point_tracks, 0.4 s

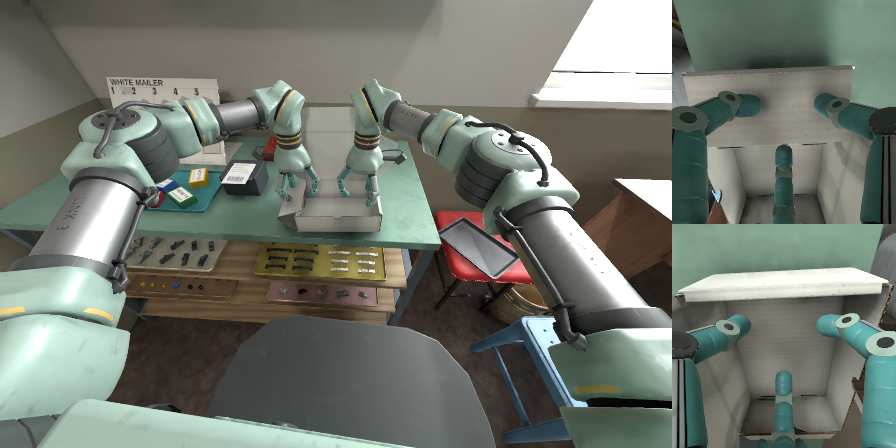R 73 -87 644, 0 69 72, -56 60 -57, 67, tips 0 -41 147, 36 20 146, -36 21 147. L -115 -96 660, -1 68 74, -44 -66 60, 57, tips 0 38 146, 29 -14 144, -34 -20 146. Base. Head 7 46. Camera 489, 0 -69 -72
0: (364.2, 154.6, 0.557)
1: (367.5, 185.1, 0.669)
2: (352.5, 200.8, 0.620)
3: (0.000, -0.041, 0.147)
4: (0.036, 0.020, 0.146)
5: (-0.036, 0.021, 0.147)
10: (290.3, 153.6, 0.571)
11: (291.6, 183.2, 0.683)
12: (300.4, 198.3, 0.636)
13: (0.000, 0.038, 0.146)
14: (0.029, -0.014, 0.144)
15: (-0.034, -0.020, 0.146)
base: (0.000, 0.000, 0.000)
head: (0.116, 0.805)

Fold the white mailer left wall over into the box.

0: (373.5, 145.8, 0.544)
1: (374.7, 178.1, 0.657)
2: (361.4, 194.2, 0.605)
3: (0.000, -0.042, 0.147)
4: (0.036, 0.021, 0.147)
5: (-0.036, 0.021, 0.146)
10: (284.0, 141.6, 0.548)
11: (286.5, 174.4, 0.661)
12: (295.9, 190.3, 0.608)
13: (0.000, 0.041, 0.147)
14: (0.035, -0.020, 0.147)
base: (0.000, 0.000, -0.001)
